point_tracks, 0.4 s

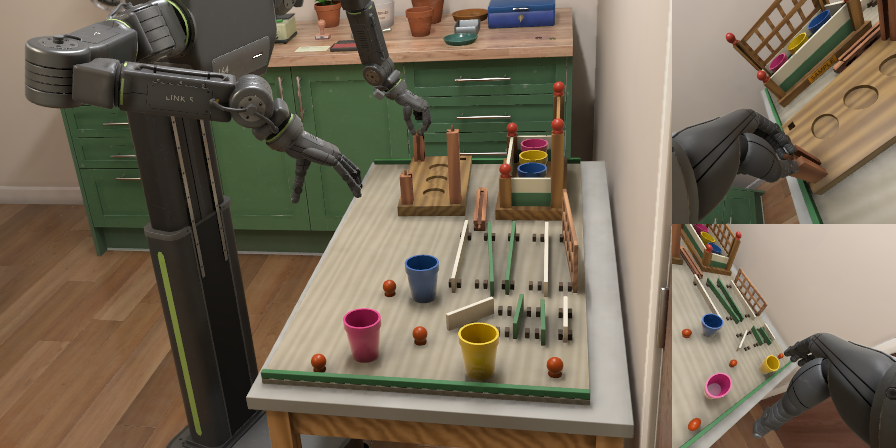R -18 -51 1377, 11 90 43, 98 -16 10, 81, tips 13 -10 103, 18 89 104, 3 90 105, -11 90 102, -24 88 86. L 228 -259 2329, 11 90 42, -97 2 22, 7, tips 12 -28 105, 20 -48 105, 5 -48 104, -8 -34 55, -18 -33 50. Base. Camera 910, -10 -90 -43
0: (315.7, 122.7, 1.326)
1: (294.0, 196.6, 1.373)
2: (354.1, 187.0, 1.382)
3: (0.013, -0.010, 0.103)
4: (0.018, 0.089, 0.104)
5: (0.003, 0.090, 0.105)
6: (-0.011, 0.090, 0.102)
7: (-0.024, 0.088, 0.086)
10: (413.7, 88.2, 2.278)
11: (412.1, 130.1, 2.332)
12: (421.7, 129.7, 2.326)
13: (0.012, -0.028, 0.105)
14: (0.020, -0.048, 0.105)
15: (0.005, -0.048, 0.104)
16: (-0.008, -0.034, 0.055)
17: (-0.018, -0.033, 0.050)
base: (0.000, 0.000, 0.000)

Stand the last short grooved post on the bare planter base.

0: (317.4, 121.5, 1.328)
1: (295.3, 195.4, 1.374)
2: (355.4, 185.9, 1.384)
10: (414.6, 88.6, 2.280)
11: (413.1, 130.3, 2.334)
12: (421.6, 130.1, 2.329)
13: (0.013, -0.035, 0.103)
14: (0.020, -0.051, 0.107)
15: (0.005, -0.052, 0.107)
